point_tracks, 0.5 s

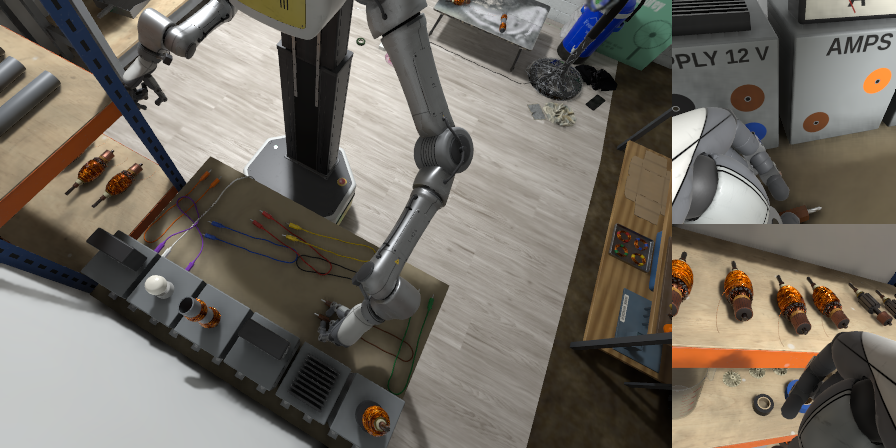R -577 -368 1060, 1 56 83, -89 38 -24, 13, tips 16 30 122, 18 72 124, 7 47 80, -11 44 71. L -27 243 874, -49 0 87, 45 -86 26, 4, tips 17 -36 122, 19 -66 123, 7 -47 80, -11 -44 71. Base. Camera 1720, 8 -39 -92
0: (131.1, 69.5, 0.961)
1: (156.1, 103.7, 1.064)
2: (145.2, 106.9, 1.056)
3: (0.016, 0.030, 0.122)
4: (0.018, 0.072, 0.124)
5: (0.007, 0.047, 0.080)
6: (-0.011, 0.044, 0.071)
10: (349.2, 329.8, 0.770)
11: (326.6, 313.0, 0.877)
12: (322.4, 321.5, 0.871)
13: (0.017, -0.036, 0.122)
14: (0.019, -0.066, 0.123)
15: (0.007, -0.047, 0.080)
16: (-0.011, -0.044, 0.071)
base: (0.000, 0.000, 0.000)

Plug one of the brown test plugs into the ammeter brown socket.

0: (131.2, 69.4, 0.961)
1: (156.2, 103.7, 1.064)
2: (145.2, 106.8, 1.056)
3: (0.017, 0.029, 0.122)
5: (0.007, 0.047, 0.079)
6: (-0.011, 0.044, 0.070)
10: (347.5, 330.4, 0.787)
11: (325.7, 313.5, 0.895)
12: (321.2, 322.6, 0.888)
13: (0.017, -0.035, 0.122)
14: (0.018, -0.067, 0.124)
15: (0.007, -0.047, 0.081)
